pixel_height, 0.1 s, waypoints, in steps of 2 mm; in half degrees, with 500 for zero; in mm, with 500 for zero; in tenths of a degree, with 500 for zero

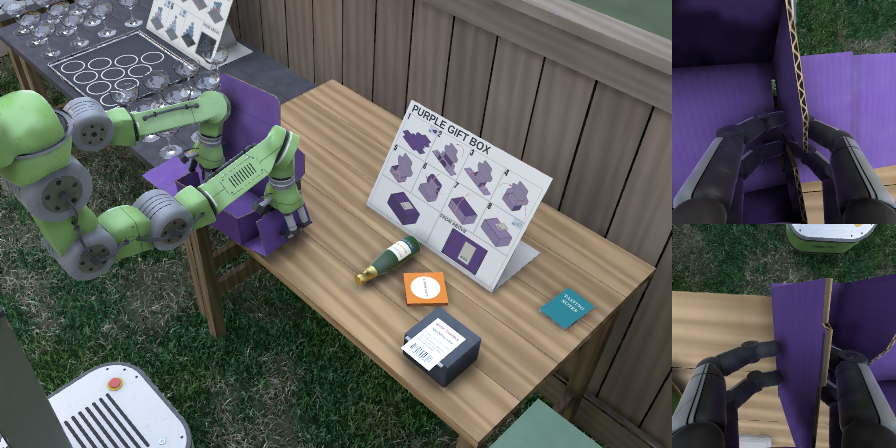R -125 1189 1225, 0 100 -2, -73 2 68, 0, tips 18 -9 130, 18 6 132, -18 7 132, -18 -9 131. L -357 1238 1443, -20 98 -8, -64 -7 76, 0, tips 19 9 147, 18 -4 143, -18 -6 139, -18 7 140. Base. Camera 2033, 0 69 72, 100 0 0

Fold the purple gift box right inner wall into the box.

R281223428500499501500t500510492i499481485m499483487r499521487 L203191390499500502500t499487494i500513495m500509498r500489496 B500500500
